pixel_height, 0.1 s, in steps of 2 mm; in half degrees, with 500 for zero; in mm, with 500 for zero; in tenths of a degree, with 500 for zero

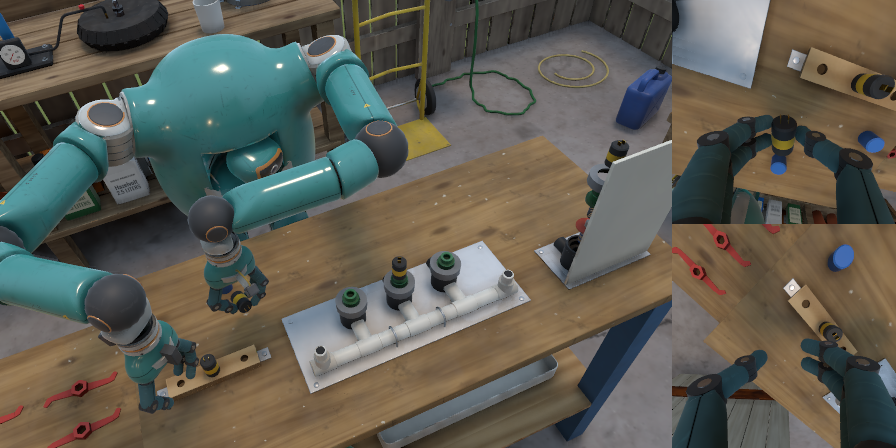R -323 757 368, 0 100 0, 29 0 96, 36, tips 0 -27 145, 12 26 146, -12 26 146. L -247 795 549, -3 100 3, -80 -1 -61, 22, tips 0 19 145, 12 -19 146, -12 -19 146. Base. Camera 1725, -6 73 68, 100 9 0

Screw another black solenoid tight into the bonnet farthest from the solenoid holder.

R174384484500500500499t500500500i500500500m500500500 L255299465475488479485t500489496i500508498m500508497 B500500500
